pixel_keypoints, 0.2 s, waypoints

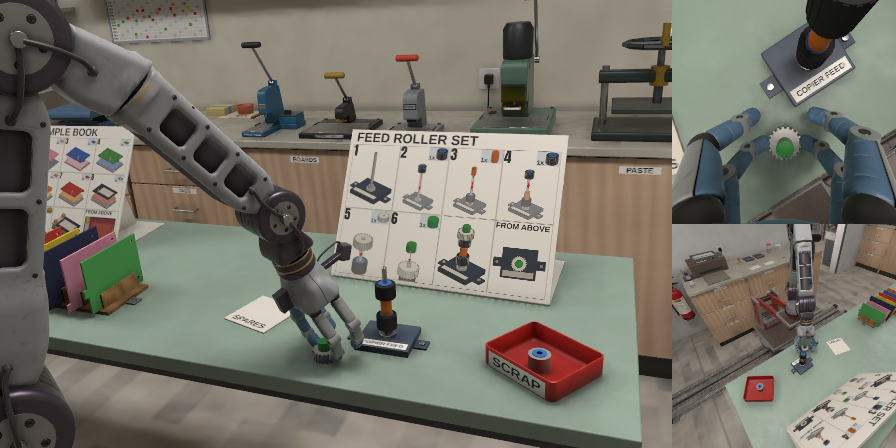R -5 181 1011, 34 79 51, 59 25 -77, 51, tips 19 -34 147, 18 34 146, -18 26 147, -18 -25 147. Camera 552, -8 -93 -35

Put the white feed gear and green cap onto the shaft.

R467577497483650495509674499t500500500i500500501m500485496r500515496
